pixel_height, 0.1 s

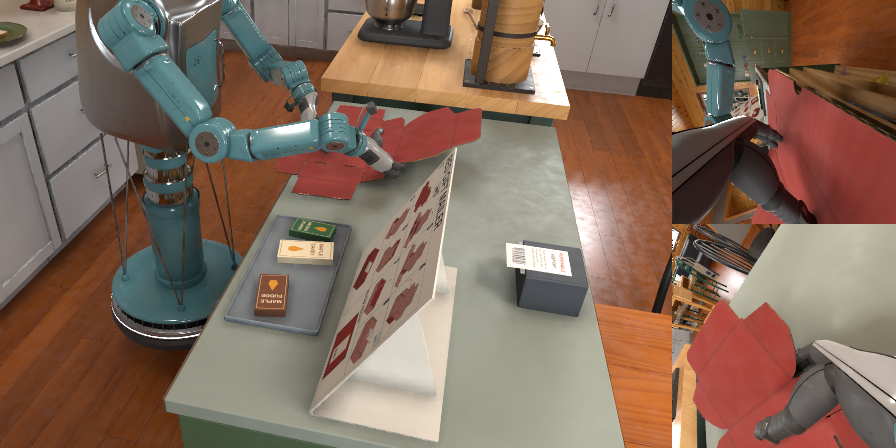R 161 670 1345, 37 17 91, 56 74 -37, 79, tips 15 1 125, 21 97 125, 4 94 125. L 18 725 1485, 75 63 -21, 23 5 97, 96, tips 13 13 122, 21 -107 123, 4 -106 125. Base. Camera 739, 2 56 83, 100 -4 0

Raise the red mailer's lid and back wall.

R379140083493485479496t500500500i500494501m500498500 L331142005501500502494t511496501i504505501m500500501 B500500500
